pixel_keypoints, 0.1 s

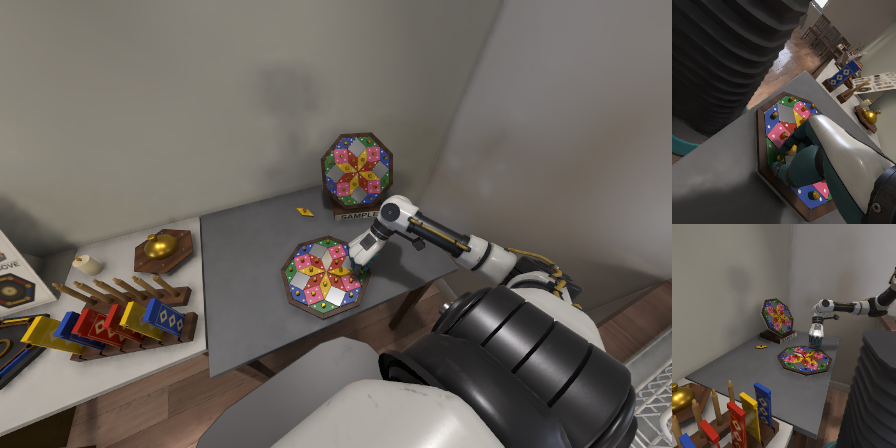R 79 142 691, -5 66 75, -81 41 -41, 4, tips 16 33 125, 16 61 126, 7 45 63, -10 43 56, -22 42 51. Base. Camera 1435, 2 -65 -76

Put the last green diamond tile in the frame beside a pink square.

R530530486529560492519569483t499490500i500510500m500499505r500499504l500499503 B500500500
